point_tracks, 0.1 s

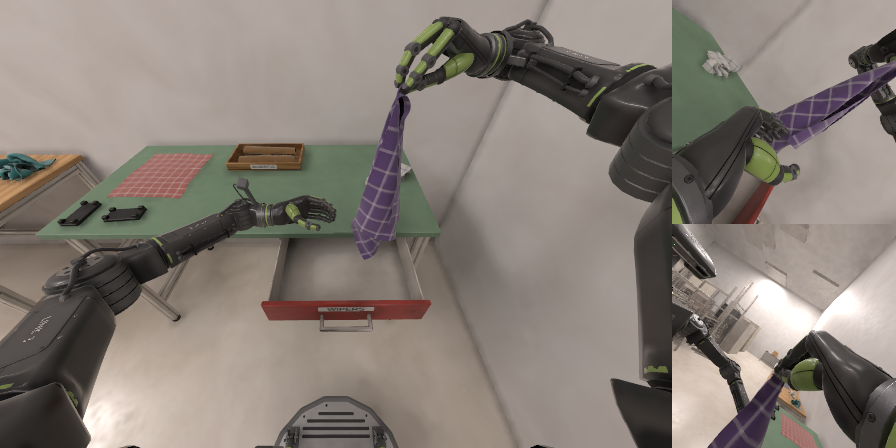R 117 -221 356, -77 60 21, -53 -44 -72, 0, tips 13 45 124, 21 50 126, 3 53 126, -13 47 121, -27 49 109. L -30 -14 563, 82 41 -40, -57 58 -58, 50, tips 15 -14 125, 21 -79 126, 4 -79 125, -12 -80 121, -27 -82 109. Base. Head 0 45. Camera 1420, 0 -70 -71
0: (477.0, 24.9, 0.331)
1: (410.5, 89.5, 0.363)
2: (406.8, 78.4, 0.348)
3: (0.013, 0.045, 0.124)
4: (0.021, 0.050, 0.126)
5: (0.003, 0.053, 0.126)
6: (-0.013, 0.047, 0.121)
7: (-0.027, 0.049, 0.109)
10: (287.8, 200.0, 0.611)
11: (314.3, 225.8, 0.542)
12: (331.1, 209.9, 0.583)
13: (0.015, -0.014, 0.125)
14: (0.021, -0.079, 0.126)
15: (0.004, -0.079, 0.125)
16: (-0.012, -0.080, 0.121)
17: (-0.027, -0.082, 0.109)
base: (0.000, 0.000, 0.000)
head: (-0.001, 0.786)

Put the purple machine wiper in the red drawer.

0: (477.2, 24.7, 0.331)
1: (410.7, 89.3, 0.363)
2: (406.9, 78.2, 0.348)
3: (0.018, 0.073, 0.110)
4: (0.019, 0.033, 0.118)
5: (0.005, 0.042, 0.121)
10: (288.5, 199.9, 0.611)
11: (315.2, 225.5, 0.543)
12: (331.8, 209.8, 0.584)
